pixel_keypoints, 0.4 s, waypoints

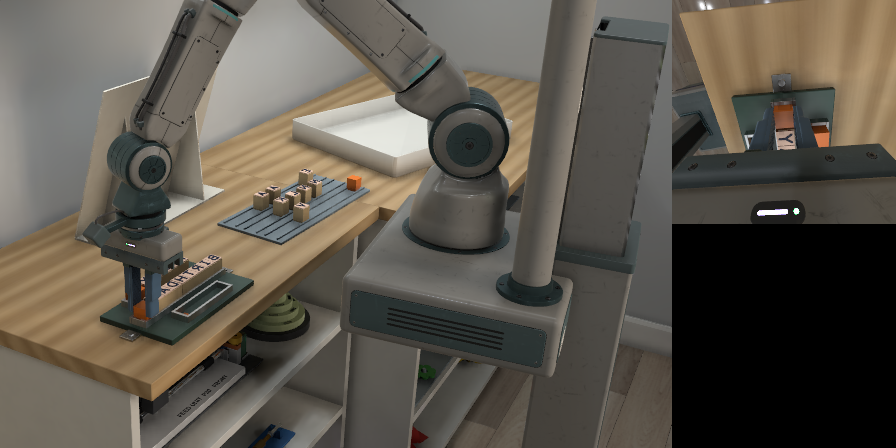R -282 119 1351, -6 92 40, -89 -23 39, 21. Base. Camera 1505, 5 -91 -40

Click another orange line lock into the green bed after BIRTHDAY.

R306507500323626498294611502 B500500500
